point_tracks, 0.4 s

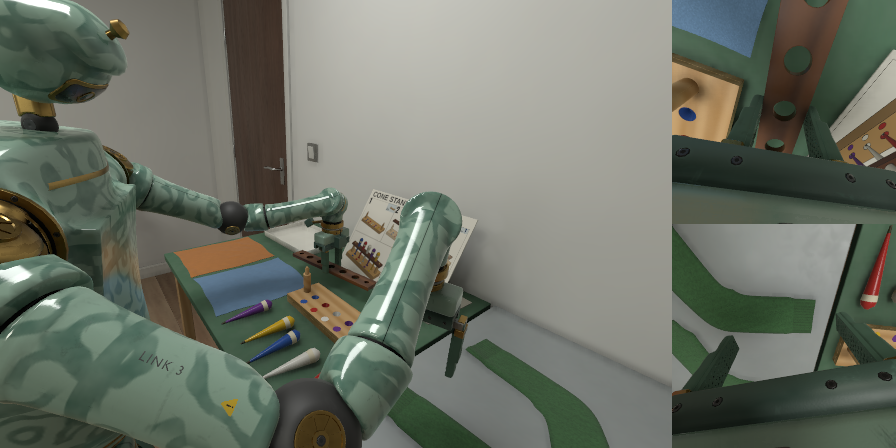R 118 198 507, -4 95 32, -84 -20 51, 110. L -13 134 1025, -1 95 33, 69 -23 69, 45. Base. Camera 520, 2 -95 -32
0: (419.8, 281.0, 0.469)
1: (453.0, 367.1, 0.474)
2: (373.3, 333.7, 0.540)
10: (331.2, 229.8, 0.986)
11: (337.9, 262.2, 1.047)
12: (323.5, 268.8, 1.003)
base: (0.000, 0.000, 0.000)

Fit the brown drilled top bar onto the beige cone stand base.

0: (419.8, 281.2, 0.469)
1: (453.0, 367.3, 0.474)
2: (373.3, 333.8, 0.540)
10: (333.1, 214.8, 0.906)
11: (339.3, 251.3, 0.964)
12: (326.0, 256.7, 0.928)
